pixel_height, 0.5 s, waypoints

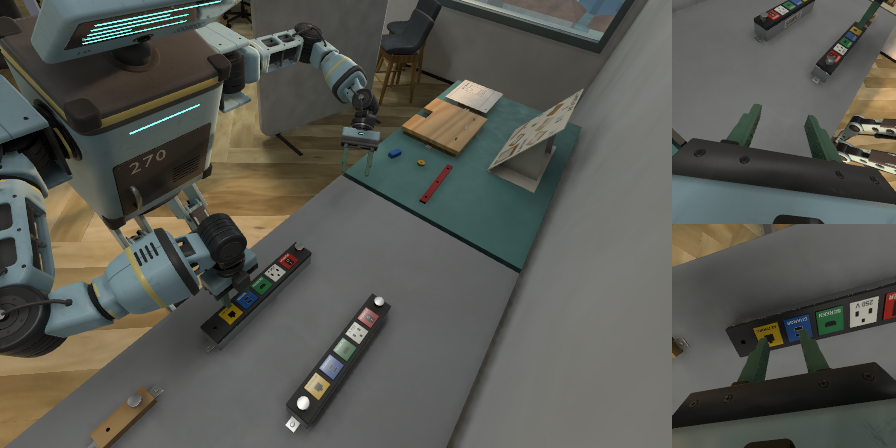R -159 705 401, 0 100 1, 62 -1 79, 42. L 125 639 806, -9 65 -76, -99 1 12, 60. Base. Camera 805, 8 74 67, 99 -10 0

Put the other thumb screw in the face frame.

R158361093500473499500 L355169165
